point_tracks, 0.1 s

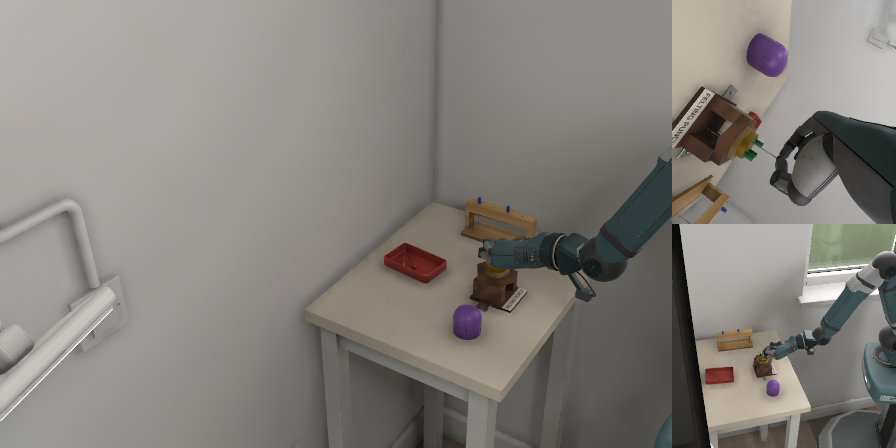R 304 37 1467, -11 -25 96, -99 15 -7, 0, tips 18 36 106, 19 53 108, 6 44 67. Camera 923, -5 -86 -51
0: (517.8, 261.2, 1.351)
1: (501.6, 241.7, 1.468)
2: (491.3, 243.3, 1.466)
3: (0.018, 0.036, 0.106)
4: (0.019, 0.053, 0.108)
5: (0.006, 0.044, 0.067)

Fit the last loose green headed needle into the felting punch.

0: (519.3, 269.2, 1.356)
1: (502.5, 246.8, 1.471)
2: (492.2, 248.1, 1.470)
3: (0.018, 0.039, 0.105)
4: (0.019, 0.050, 0.106)
